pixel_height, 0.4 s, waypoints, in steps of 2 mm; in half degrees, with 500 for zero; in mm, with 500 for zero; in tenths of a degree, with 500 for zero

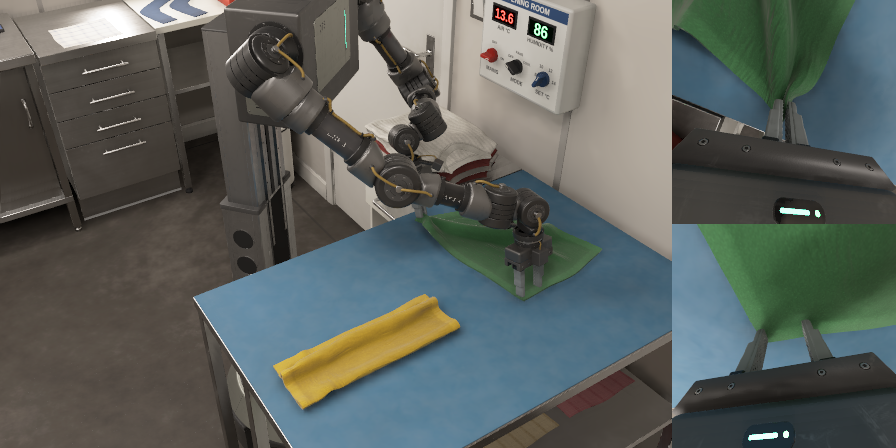R 411 1122 1302, 9 98 -15, 81 2 58, 49. L 184 1109 1608, 22 94 -27, -72 -3 -70, 6. Base. Camera 1959, -2 58 82, 100 4 0

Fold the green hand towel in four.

R528286417500500500490 L420211425500500500501 B500500500
